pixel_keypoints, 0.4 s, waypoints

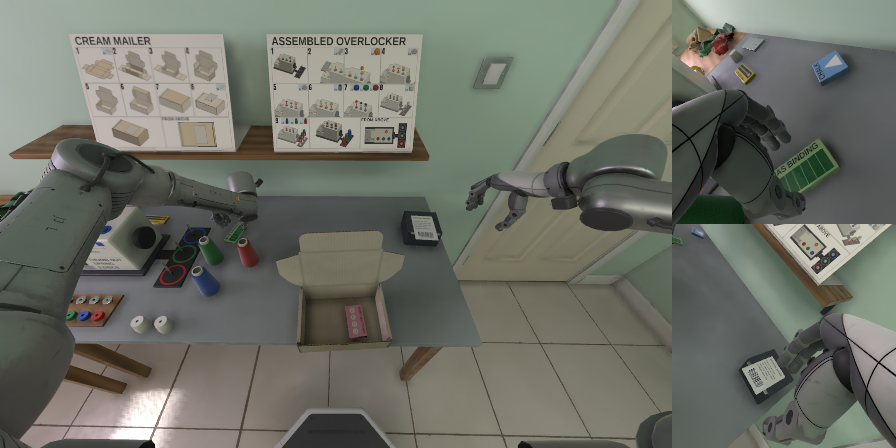R 361 -21 569, -4 65 76, -47 -68 56, 60, tips 12 13 134, 25 89 135, 7 89 136, -11 90 131. L -376 -2 884, 1 70 72, 95 22 -23, 59, tips 12 -13 134, 25 -88 135, 7 -89 135, -11 -89 131. Base. Head 0 46. Camera 1449, 0 -69 -72

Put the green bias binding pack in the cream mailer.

R679425498664504495634468502t500500500i500500500m500500500r500500500 L391473537409509537393504531t500497500i500503500m500504500r500504500 B500500500
